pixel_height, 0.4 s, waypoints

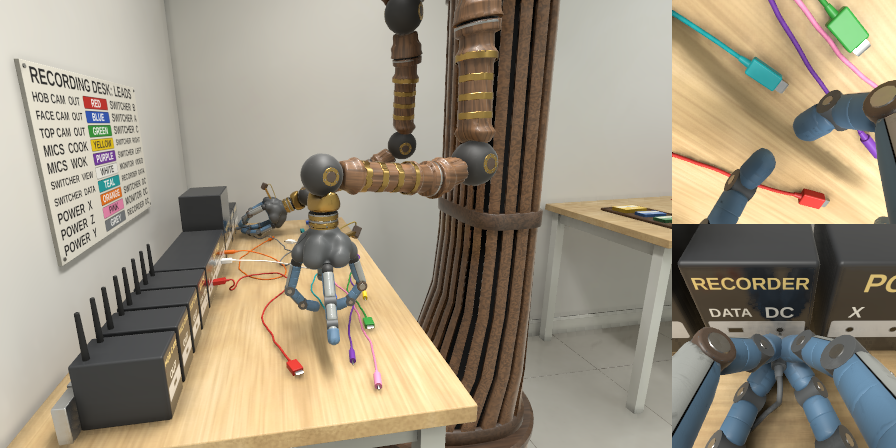R -377 392 1531, -92 38 -12, 17 65 74, 6, tips 0 -14 178, 9 -2 178, 0 12 179, -19 0 178. L -30 382 767, 0 100 0, 99 0 11, 28, tips 0 24 163, 146 0 158, 0 -24 162, -143 0 160. Base. Camera 436, -1 25 97, 100 3 0

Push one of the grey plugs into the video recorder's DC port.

R242225044500501497494t499508496i489502494m499484491r512500494 L326308055500500500501t500501501i500500500m500500500r496500497 B500500500
